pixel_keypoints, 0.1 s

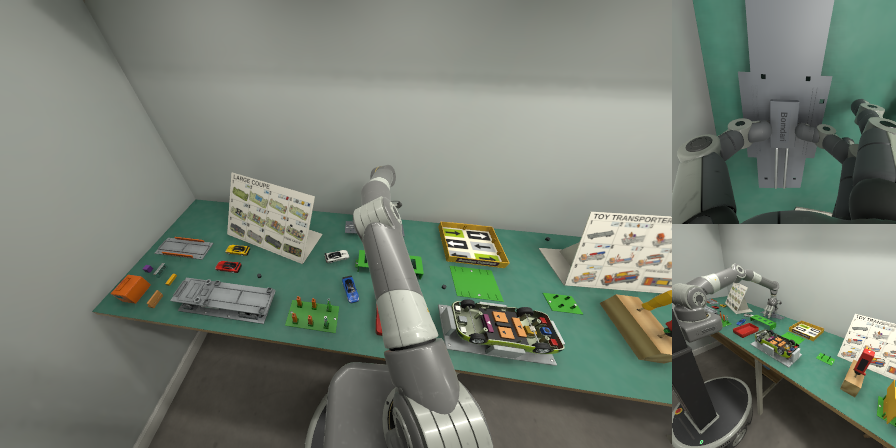R 189 15 1089, 0 73 68, -9 68 -73, 28, tips 0 -27 158, 30 96 176, 0 24 160, -30 95 176. Base. Camera 812, 0 -70 -71

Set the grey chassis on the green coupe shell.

R541471493537497488538504498t500509496i500498501m500485493r500499500 B500500500
